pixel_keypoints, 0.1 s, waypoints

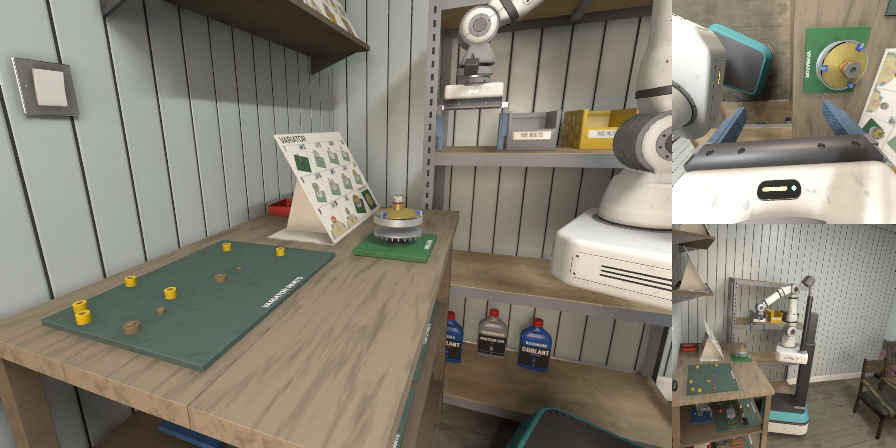R 287 -171 764, 3 97 26, -95 -6 32, 110. Base. Camera 1117, -2 -97 -26

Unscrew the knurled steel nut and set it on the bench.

R633294500662382500598382501 B540500624
